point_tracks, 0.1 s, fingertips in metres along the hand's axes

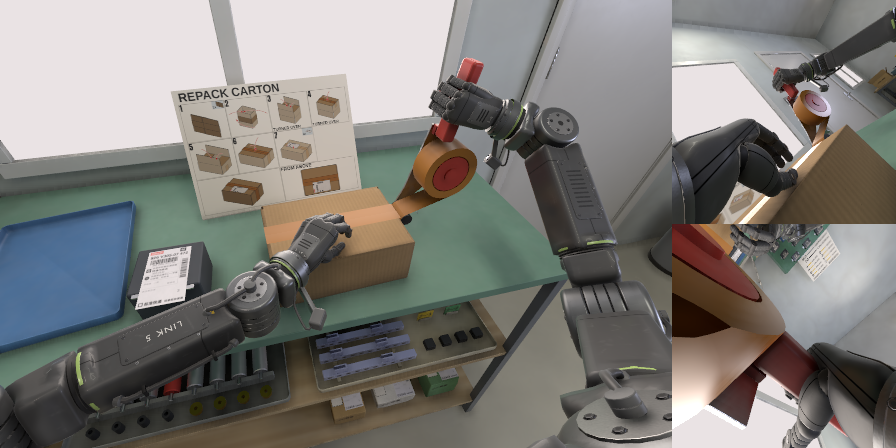R 164 -227 572, -58 -63 52, -76 18 -62, 12, tips -15 0 98, 18 24 66, 5 25 66, -7 23 66, -16 27 67. L 12 29 579, 45 3 89, -34 93 14, 10, tips 14 -30 103, 18 -52 105, 3 -53 105, -11 -53 102, -23 -55 92. Base. Head -26 41. Camera 1345, 0 -75 -66
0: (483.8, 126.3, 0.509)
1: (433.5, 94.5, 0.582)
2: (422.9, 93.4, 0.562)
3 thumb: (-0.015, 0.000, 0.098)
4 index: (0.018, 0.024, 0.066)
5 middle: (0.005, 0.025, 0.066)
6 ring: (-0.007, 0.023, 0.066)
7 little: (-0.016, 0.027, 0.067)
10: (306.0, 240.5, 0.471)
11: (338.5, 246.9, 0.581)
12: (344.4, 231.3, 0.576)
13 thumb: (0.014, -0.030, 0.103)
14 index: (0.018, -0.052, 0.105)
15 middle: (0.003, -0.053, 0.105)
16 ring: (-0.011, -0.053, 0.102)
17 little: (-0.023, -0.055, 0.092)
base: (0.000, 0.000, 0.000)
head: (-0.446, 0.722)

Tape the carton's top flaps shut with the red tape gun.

0: (482.9, 117.0, 0.500)
1: (430.6, 85.5, 0.569)
2: (423.8, 84.3, 0.557)
3 thumb: (-0.013, 0.005, 0.100)
4 index: (0.018, 0.025, 0.065)
5 middle: (0.004, 0.026, 0.062)
6 ring: (-0.007, 0.022, 0.059)
7 little: (-0.013, 0.025, 0.060)
10: (306.3, 243.0, 0.480)
11: (335.1, 256.7, 0.592)
12: (346.9, 225.6, 0.583)
13 thumb: (0.007, 0.001, 0.104)
15 middle: (0.003, -0.054, 0.105)
